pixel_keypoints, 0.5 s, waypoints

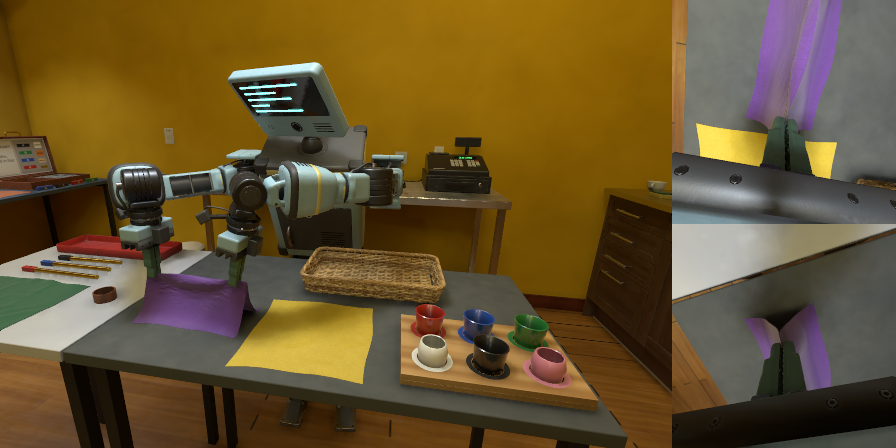R -431 112 797, -2 96 28, 23 -27 93, 2. L -226 125 752, -22 92 31, 24 -26 94, 2. Base. Camera 435, 1 -96 -27

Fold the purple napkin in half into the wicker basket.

R345435497350512502354508494 L444443504437517507432523499 B500500500
